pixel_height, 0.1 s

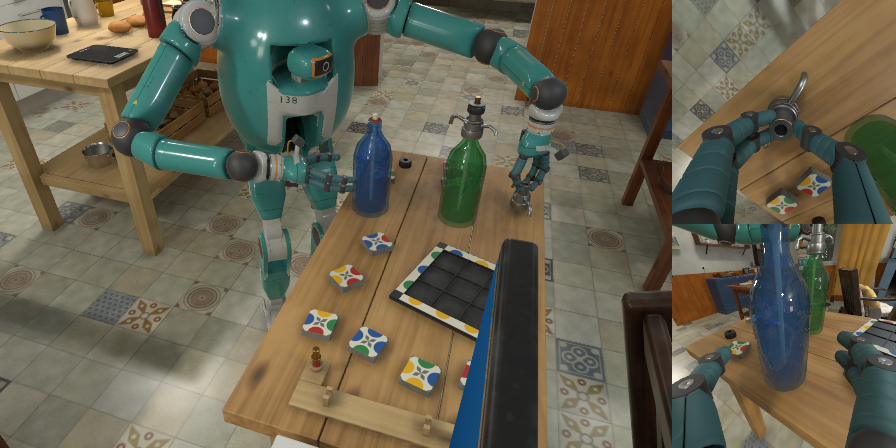R 17 584 1026, 95 18 24, 25 0 -97, 116, tips 0 -68 145, 12 66 147, -12 66 146. L 469 634 1044, 0 100 0, -86 0 -50, 14, tips 0 15 145, 12 -16 146, -12 -15 146. Base. Camera 708, 0 59 81, 100 -1 0

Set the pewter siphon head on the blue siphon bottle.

R349169119500500500494t500506500i500497500m500495500 L526167119500484500486t500483493i500515495m500514495 B500500500
